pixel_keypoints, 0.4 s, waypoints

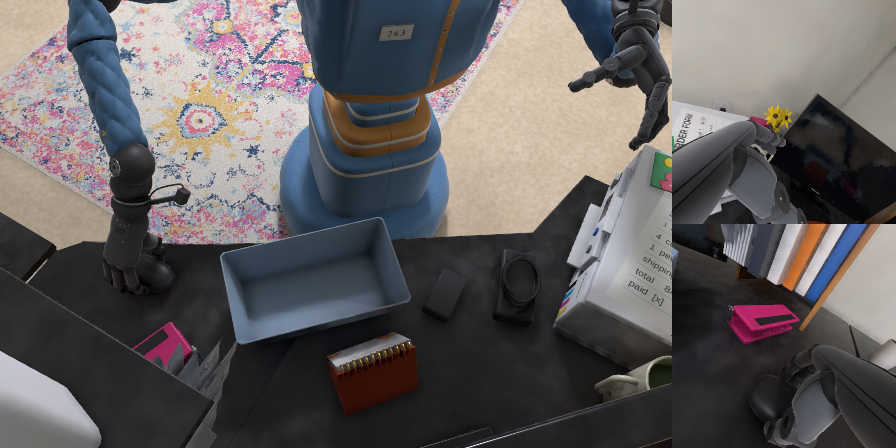R -347 90 1057, 10 52 85, -43 79 -43, 48, tips 17 14 124, 26 79 125, 6 79 125, -15 79 121. L 404 -169 839, -71 71 -4, -69 -67 27, 96, tips 17 13 122, 29 -106 124, 6 -107 125, -18 -107 121. Camera 1009, 3 -47 -88

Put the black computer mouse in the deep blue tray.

R285519488320550486304584492t501517498i499491499m500494499r500497499 L826244500740292500803365500
